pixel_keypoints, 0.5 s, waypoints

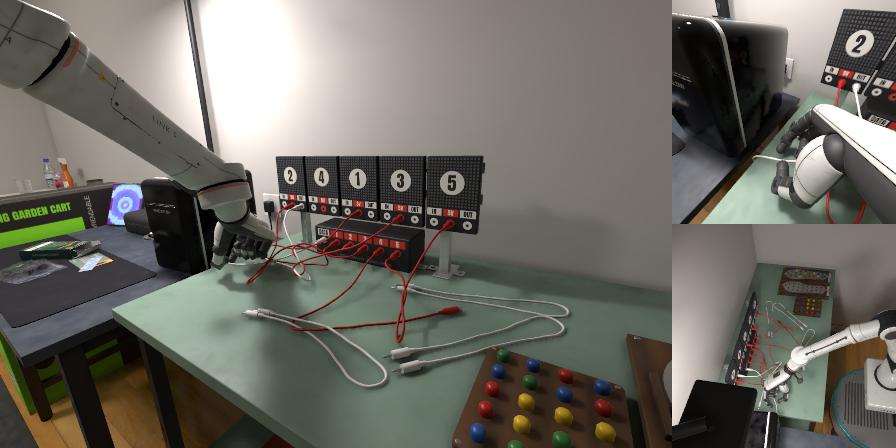R -264 95 798, -38 82 43, 38 -29 88, 7, tips 24 48 155, 30 92 178, 9 62 105, -14 58 94, -30 56 85. Base. Camera 1097, -6 -96 -28

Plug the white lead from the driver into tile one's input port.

R402503484387564489392560481t500500500i500500500m500500500r500500500l501500500 B500500500
